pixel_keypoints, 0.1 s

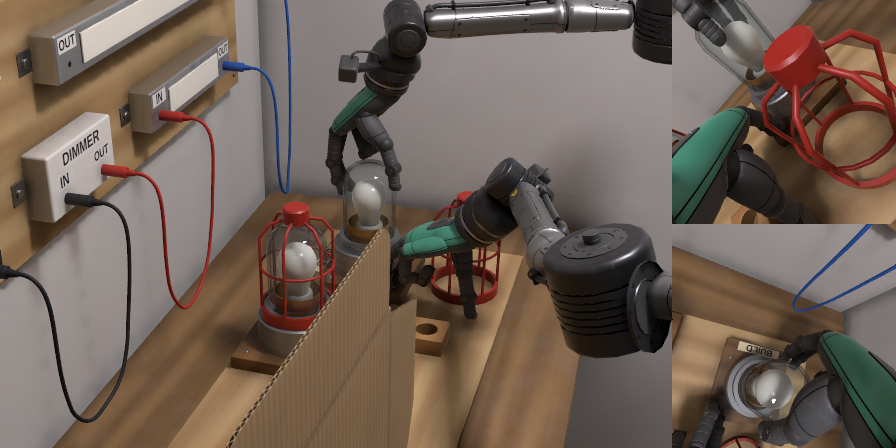R 45 -57 1423, 24 94 25, -74 1 67, 70, tips 15 5 124, 24 90 126, 6 89 125, -10 40 60, -21 39 55. L 124 92 1386, -6 87 48, 83 32 -47, 96, tips 15 12 123, 23 -106 124, 6 -107 125, -10 -41 67, -21 -39 60. Base. Camera 736, -1 -90 -45

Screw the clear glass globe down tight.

R519306508542441498519435504t501513500i499494500m500495499r500501497l500500499 L600492503630632502557592501t500500500i499500500m500508502r500500500l501500500 B500500500
